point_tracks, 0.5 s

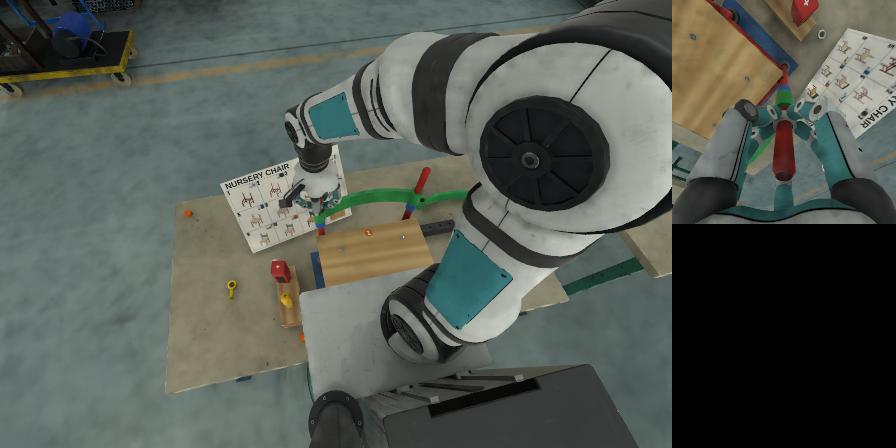R -44 -55 718, 0 47 88, 0 -88 47, 23, tips 0 -19 146, 18 -6 146, 12 16 146, -12 15 146, -17 -6 146. Base. Head -12 62. Camera 1033, 0 -47 -88
0: (314.2, 170.5, 0.612)
1: (317.0, 208.2, 0.708)
2: (317.6, 193.8, 0.728)
3: (0.000, -0.019, 0.146)
4: (0.018, -0.006, 0.146)
5: (0.012, 0.016, 0.146)
6: (-0.012, 0.015, 0.146)
7: (-0.017, -0.006, 0.146)
base: (0.000, 0.000, 0.000)
head: (-0.210, 1.082)

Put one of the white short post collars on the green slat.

0: (314.7, 176.0, 0.628)
1: (317.4, 209.5, 0.728)
2: (317.7, 200.3, 0.741)
3: (0.000, -0.009, 0.142)
4: (0.004, -0.001, 0.137)
5: (0.003, 0.003, 0.138)
6: (-0.003, 0.004, 0.138)
7: (-0.003, -0.001, 0.138)
head: (-0.208, 1.082)
